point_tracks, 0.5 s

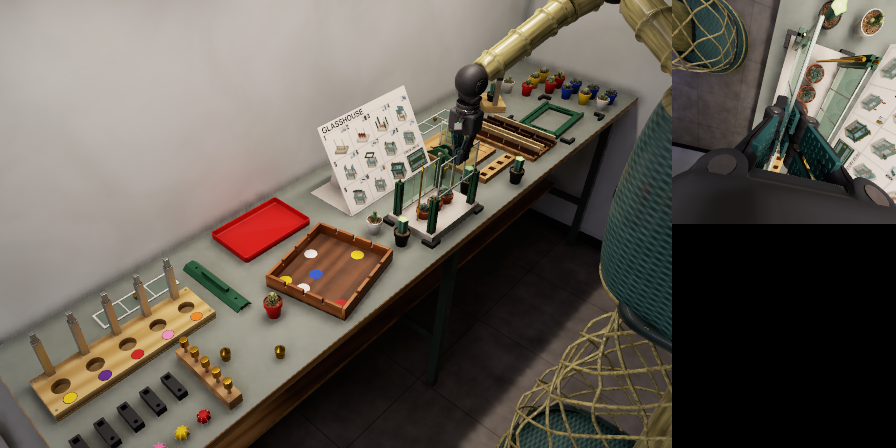R 359 -195 1673, 1 79 61, -72 -42 55, 2. Base. Camera 1134, 0 -79 -62
0: (465.0, 117.8, 1.600)
1: (462.8, 156.7, 1.667)
2: (456.3, 153.9, 1.680)
base: (0.000, 0.000, 0.000)

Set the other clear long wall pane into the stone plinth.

0: (461.2, 141.6, 1.646)
1: (458.9, 178.3, 1.714)
2: (453.3, 175.7, 1.725)
